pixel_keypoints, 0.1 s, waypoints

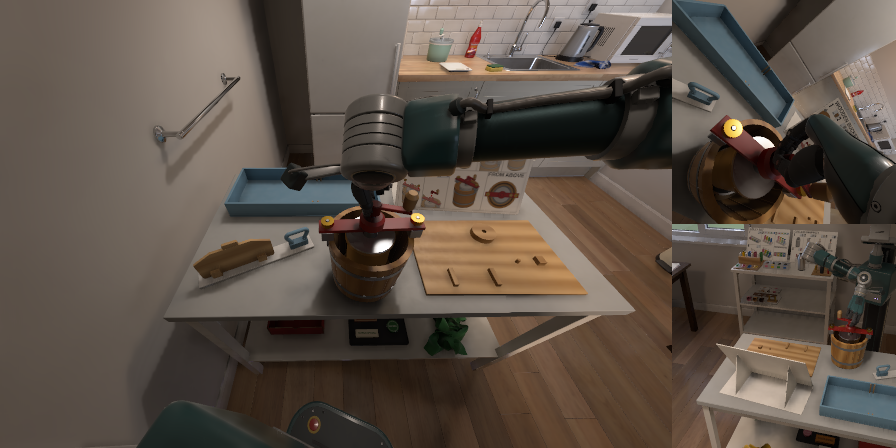R 66 -29 446, 24 65 72, -7 -73 68, 0, tips 21 42 121, 22 48 122, 5 61 124, -10 43 56, -22 41 51. Base. Camera 543, 0 -69 -73

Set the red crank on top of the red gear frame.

R523398508534481504532472504t499524487i499491496m500481491r500500500l501499501 B500500500
